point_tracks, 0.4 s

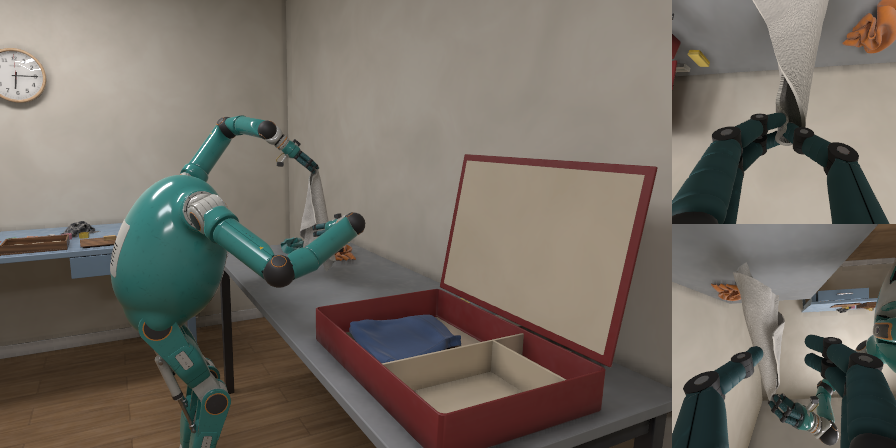R -37 23 1778, -40 10 91, -91 7 -41, 46, tips 0 -32 146, 12 31 147, -12 31 147. L -88 -219 1961, 74 59 32, -26 -18 95, 0, tips 0 6 143, 12 -6 144, -12 -7 144. Base. Camera 608, 0 -98 -18
0: (338.4, 226.3, 1.669)
1: (333.2, 228.8, 1.792)
2: (316.4, 230.2, 1.765)
3: (0.000, -0.032, 0.146)
4: (0.012, 0.031, 0.147)
5: (-0.012, 0.031, 0.147)
10: (289.4, 148.3, 1.923)
11: (312.3, 167.5, 1.970)
12: (313.4, 167.9, 1.951)
13: (0.000, 0.006, 0.143)
14: (0.012, -0.006, 0.144)
15: (-0.012, -0.007, 0.144)
base: (0.000, 0.000, 0.000)

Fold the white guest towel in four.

0: (338.3, 222.6, 1.711)
1: (332.9, 226.0, 1.833)
2: (317.1, 227.3, 1.807)
3: (0.000, -0.031, 0.146)
4: (0.012, 0.029, 0.147)
5: (-0.012, 0.029, 0.147)
10: (289.4, 148.3, 1.923)
11: (312.2, 167.4, 1.970)
12: (313.3, 167.8, 1.951)
13: (0.000, -0.013, 0.131)
14: (0.012, 0.010, 0.136)
15: (-0.012, 0.009, 0.137)
